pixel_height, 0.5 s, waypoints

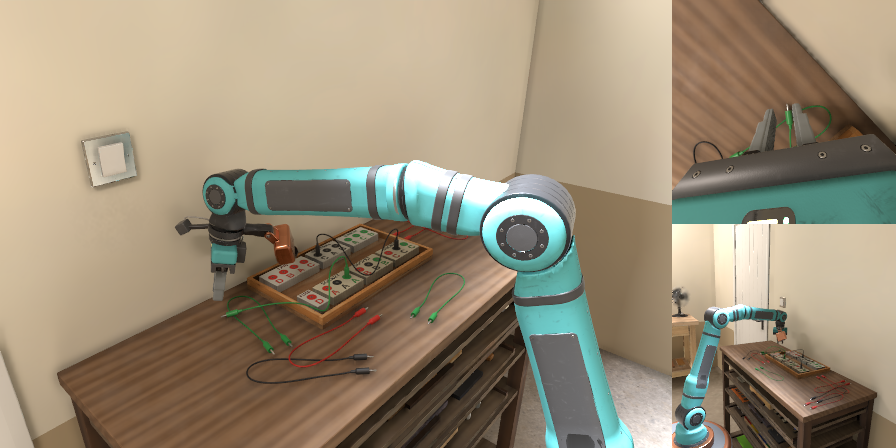R -257 560 913, -21 98 -3, -22 -1 97, 24. Base. Camera 632, -1 41 91, 100 1 0

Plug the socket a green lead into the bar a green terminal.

R232291062497507506500
